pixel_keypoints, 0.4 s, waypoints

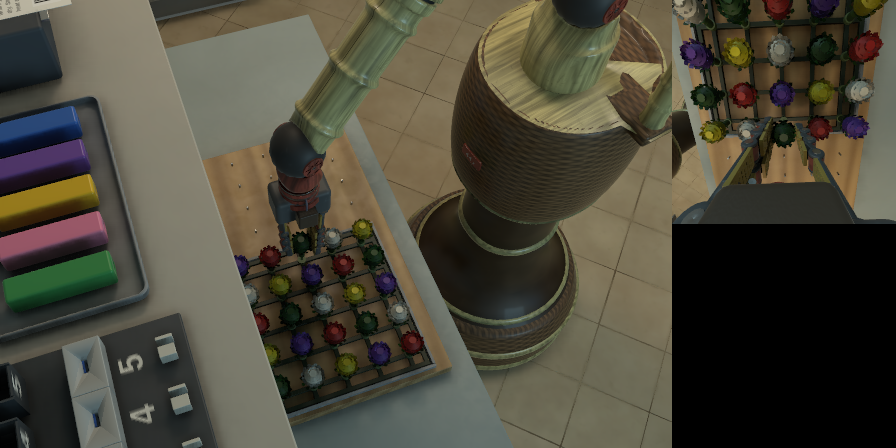R -61 33 1341, -2 51 86, -94 29 -19, 33. Camera 1272, 2 -51 -86

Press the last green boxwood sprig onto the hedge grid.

R463478508476526506452537507
